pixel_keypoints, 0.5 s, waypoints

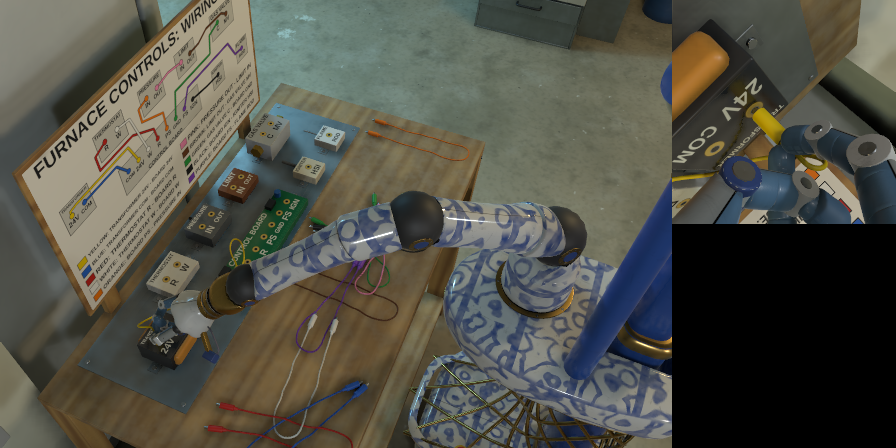R -351 213 1295, -77 41 49, -64 -45 -62, 13, tips 0 28 102, 8 2 142, -6 2 142. Base. Camera 2071, 1 -63 -77

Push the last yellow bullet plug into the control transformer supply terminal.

R365634509334670511318660508t500500501i486494490m514494490 B500500500
